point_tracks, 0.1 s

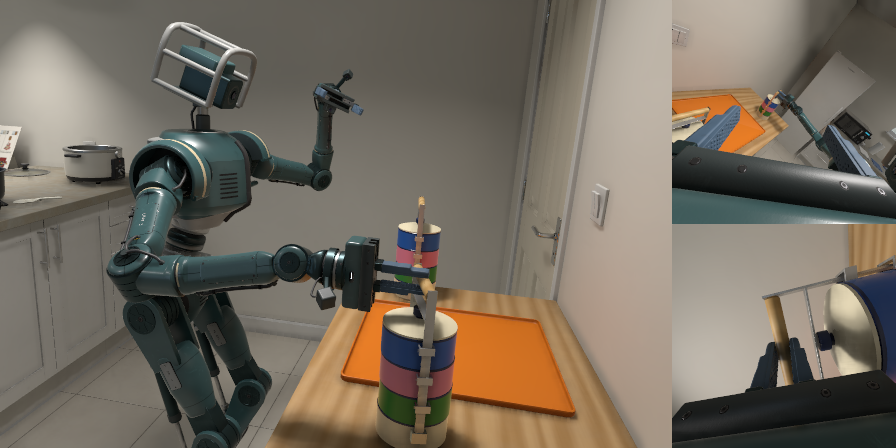R 133 90 804, 97 12 -23, -6 97 24, 17. L 18 -350 1477, 24 36 -90, -87 -33 -36, 110. Base. Camera 544, 5 -97 -24
0: (345.6, 270.0, 0.831)
1: (420.9, 269.3, 0.799)
2: (418.5, 291.4, 0.808)
10: (331.4, 96.0, 1.585)
11: (321.3, 92.2, 1.453)
12: (360.2, 111.0, 1.500)
base: (0.000, 0.000, 0.000)

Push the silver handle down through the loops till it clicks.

0: (345.6, 266.4, 0.830)
1: (420.5, 270.3, 0.801)
2: (419.3, 282.2, 0.806)
10: (331.4, 95.9, 1.585)
11: (321.3, 92.1, 1.453)
12: (360.2, 110.9, 1.501)
